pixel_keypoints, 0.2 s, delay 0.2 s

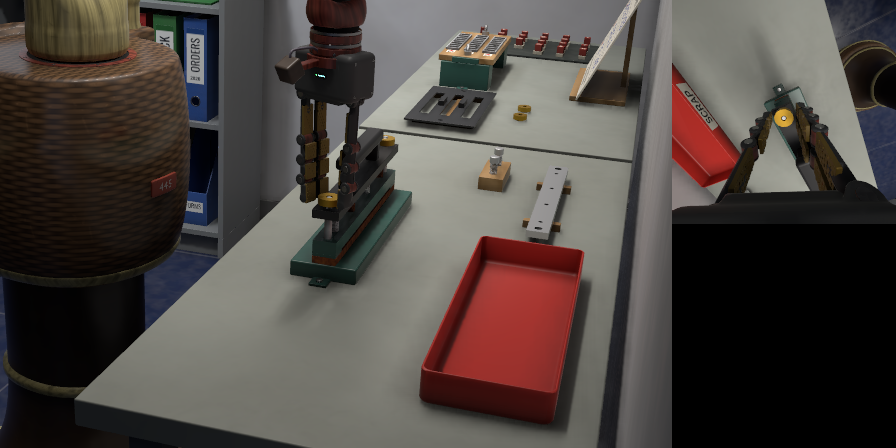R -8 -46 1358, -4 93 36, -77 -26 59, 37. Base. Camera 574, 5 -93 -36

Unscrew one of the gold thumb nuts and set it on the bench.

R496309500491456493495434508 B500500500
